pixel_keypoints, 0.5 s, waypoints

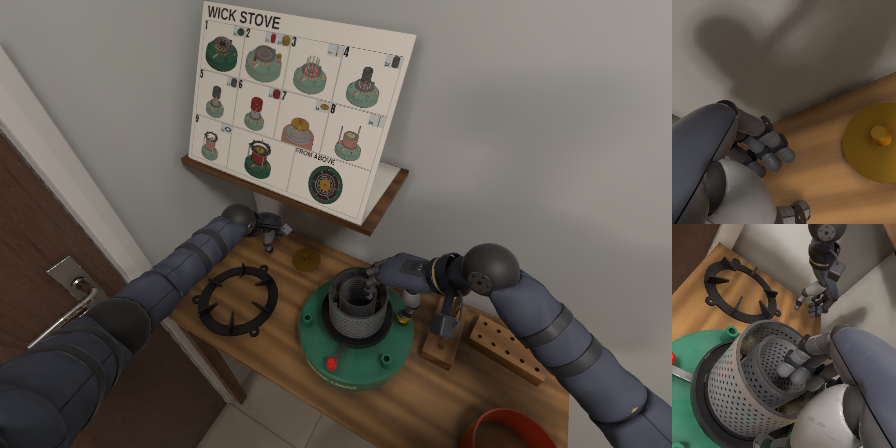R 97 150 610, -10 66 75, -82 -48 32, 55, tips 15 14 124, 21 83 125, 4 85 125, -12 85 122, -28 88 109. L -175 56 908, 0 69 72, -21 71 -68, 34, tips 15 -22 124, 21 -71 125, 4 -71 125, -12 -72 122, -28 -74 109. Base. Camera 771, 0 -69 -72

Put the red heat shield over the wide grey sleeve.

R656644376624691417600665392t500518498i500483499m500487499r500483500l500482500 L431483499433541496441515503t499500500i500501500m500500500r500500500l500500500 B500500500
